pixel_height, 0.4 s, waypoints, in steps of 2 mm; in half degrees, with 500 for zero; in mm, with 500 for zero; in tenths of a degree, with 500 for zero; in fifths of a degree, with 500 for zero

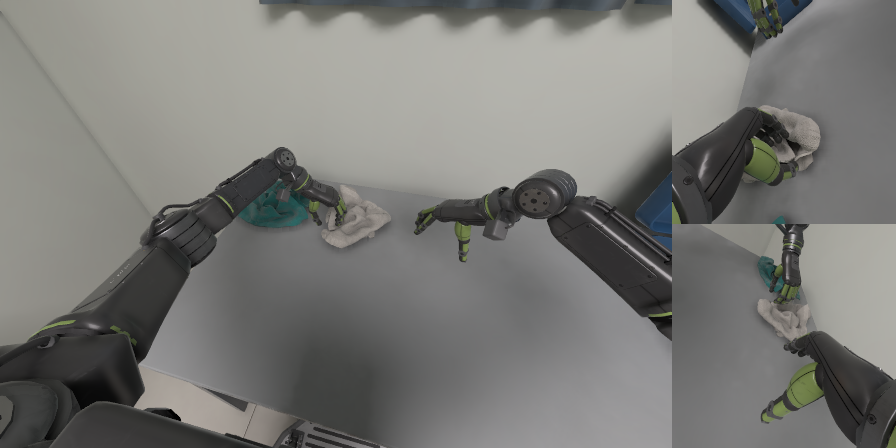R 238 432 368, -1 100 0, -68 -1 74, 96, tips 15 -12 123, 20 102 125, 4 106 125, -13 107 122, -28 105 102. L -24 517 523, 7 100 -2, -100 7 1, 39, tips 15 -20 124, 21 -74 125, 4 -74 125, -12 -75 122, -28 -77 109. Base. Head 13 45. Camera 1338, 0 71 70, 100 0 0

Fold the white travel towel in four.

R438241453t500500500i500504499m500500500r500500500l500500500 L329228395502504500501t500500500i500500500m500499500r500500500l500500500 B500500500 E499500
